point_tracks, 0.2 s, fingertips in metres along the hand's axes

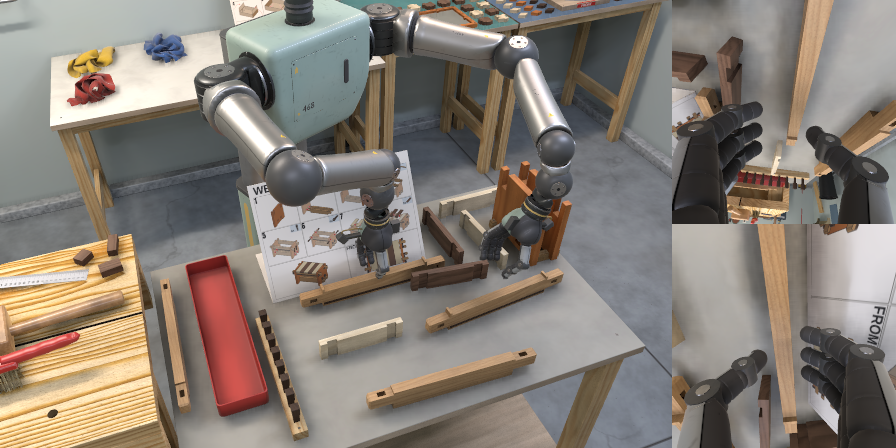R 97 103 1513, 2 74 67, -32 -63 71, 34, tips 0 -27 145, 23 25 146, 0 25 146, -23 25 146. L 382 92 1433, -37 78 50, 40 62 -68, 44, tips 0 32 145, 23 -30 147, 0 -30 147, -23 -30 147. Base. Camera 1995, -3 -76 -65
0: (375.3, 228.9, 1.432)
1: (378.4, 272.0, 1.494)
2: (370.4, 257.3, 1.532)
3 thumb: (0.000, -0.027, 0.145)
4 index: (0.023, 0.025, 0.146)
5 middle: (0.000, 0.025, 0.146)
6 ring: (-0.023, 0.025, 0.146)
10: (525.2, 221.9, 1.373)
11: (506.2, 271.3, 1.411)
12: (490.4, 253.2, 1.454)
13 thumb: (0.000, 0.032, 0.145)
14 index: (0.023, -0.030, 0.147)
15 middle: (0.000, -0.030, 0.147)
16 ring: (-0.023, -0.030, 0.147)
base: (0.000, 0.000, 0.000)

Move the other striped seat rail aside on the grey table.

0: (375.1, 229.0, 1.432)
1: (378.3, 272.1, 1.494)
2: (370.2, 257.3, 1.532)
3 thumb: (0.000, -0.027, 0.144)
10: (527.8, 235.0, 1.375)
11: (508.7, 284.3, 1.410)
12: (492.6, 266.1, 1.454)
13 thumb: (0.000, 0.031, 0.145)
14 index: (0.023, -0.029, 0.147)
15 middle: (0.000, -0.029, 0.147)
16 ring: (-0.023, -0.029, 0.147)
